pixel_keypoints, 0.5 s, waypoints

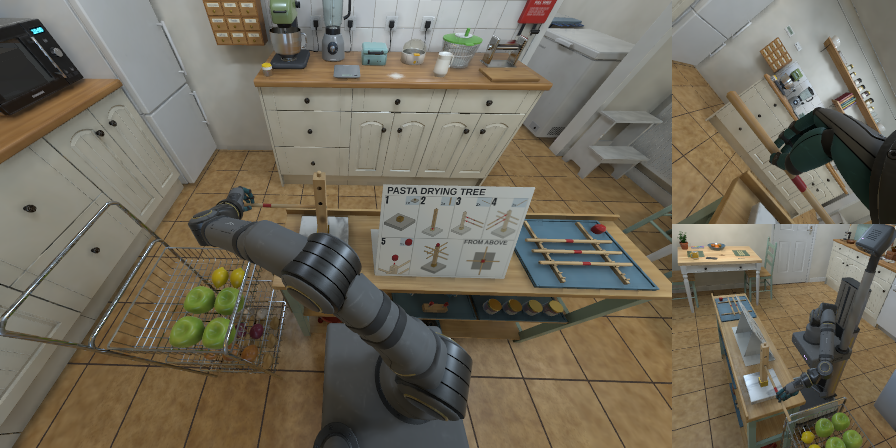R -267 -61 686, 12 18 98, -5 -98 19, 6, tips 12 30 104, 17 49 105, 3 47 105. Base. Camera 687, 0 -62 -78

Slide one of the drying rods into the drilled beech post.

R429451498446474499445466496t499515494i500494498m501492495 B500500500
